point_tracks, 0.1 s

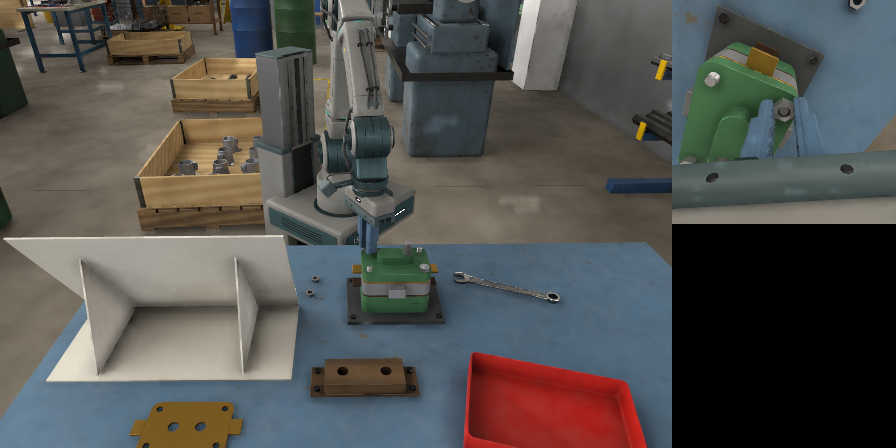R 64 41 941, 1 86 50, -48 -43 76, 16. Base. Camera 635, -1 -86 -51
0: (368.2, 189.4, 0.881)
1: (371.8, 247.6, 0.927)
2: (362.2, 239.2, 0.955)
base: (0.000, 0.000, 0.000)

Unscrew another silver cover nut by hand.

0: (368.0, 189.6, 0.881)
1: (371.3, 244.8, 0.936)
2: (362.5, 242.0, 0.946)
